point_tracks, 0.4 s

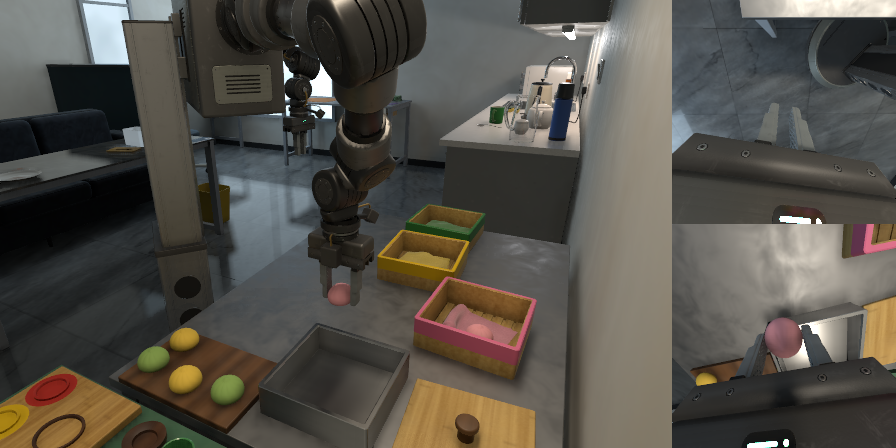R 9 130 798, 1 93 38, 88 18 -45, 48. L -125 -254 1498, 0 93 37, -65 28 -70, 16. Base. Camera 548, -1 -93 -38
0: (339.6, 234.0, 0.753)
1: (324.3, 288.5, 0.814)
2: (356.3, 297.6, 0.783)
10: (298.1, 115.2, 1.453)
11: (295.6, 151.2, 1.485)
12: (303.0, 149.4, 1.510)
base: (0.000, 0.000, 0.000)

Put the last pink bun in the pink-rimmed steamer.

0: (395.2, 229.2, 0.770)
1: (376.4, 283.0, 0.831)
2: (409.0, 291.7, 0.800)
10: (298.0, 115.2, 1.453)
11: (295.6, 151.2, 1.485)
12: (303.0, 149.4, 1.510)
